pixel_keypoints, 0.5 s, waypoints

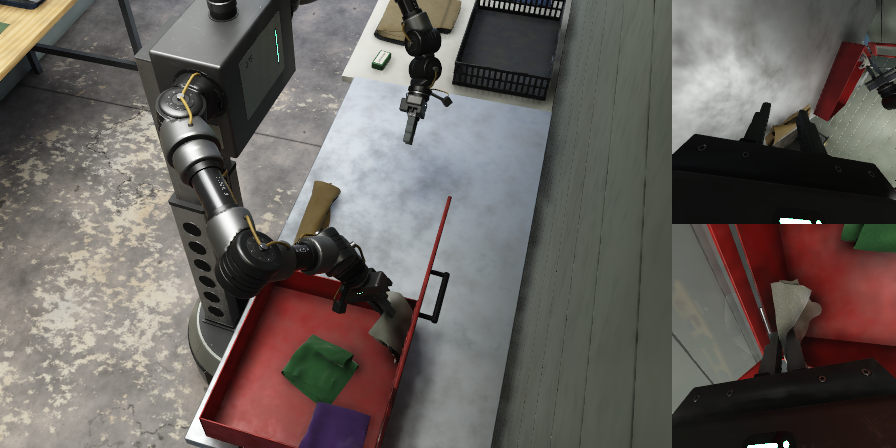R 122 209 1655, 56 66 50, -76 17 62, 8. L 211 -246 2035, -23 97 4, -23 -2 -97, 37. Base. Camera 1545, -3 -64 -77

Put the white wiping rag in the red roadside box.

R493607557529648546523650544 L580313500569371500572375500 B500500500
